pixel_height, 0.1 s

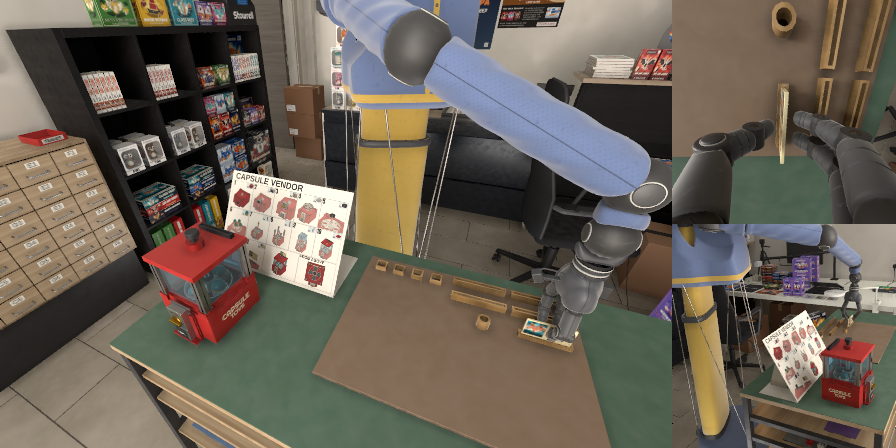R 478 582 454, 3 100 8, 40 -9 91, 22, tips 0 -23 177, 15 21 178, -15 22 178. Base. Camera 650, -1 55 84, 100 2 0

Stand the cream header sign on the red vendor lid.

R550327059499500500499t500502500i500498500m500498500 B500500500
